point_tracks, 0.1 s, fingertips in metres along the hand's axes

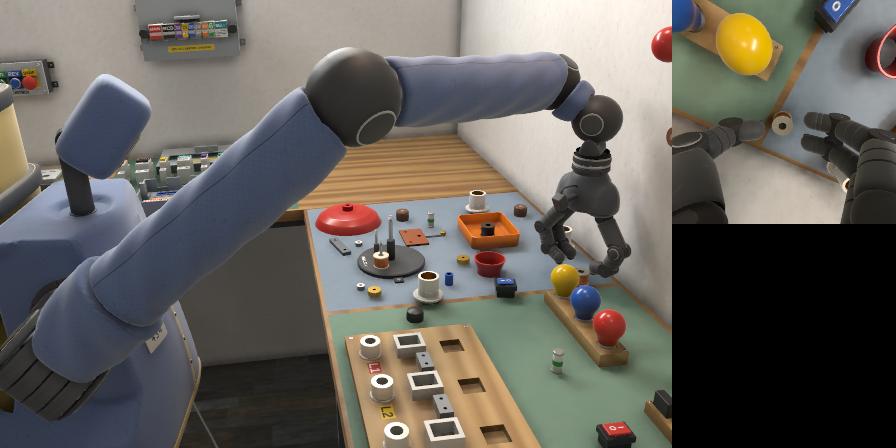R 431 74 1118, 5 92 40, -52 -32 79, 44, tips 0 -34 158, 15 32 160, -15 32 160. Base. Camera 571, -4 -92 -40
0: (585.8, 201.6, 1.070)
1: (593.4, 271.4, 1.093)
2: (563.7, 258.0, 1.143)
3 thumb: (0.000, -0.034, 0.158)
4 index: (0.015, 0.032, 0.160)
5 middle: (-0.015, 0.032, 0.160)
base: (0.000, 0.000, 0.000)

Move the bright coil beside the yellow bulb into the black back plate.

0: (586.6, 202.7, 1.073)
1: (594.1, 272.3, 1.095)
2: (564.6, 259.0, 1.146)
base: (0.000, 0.000, -0.001)
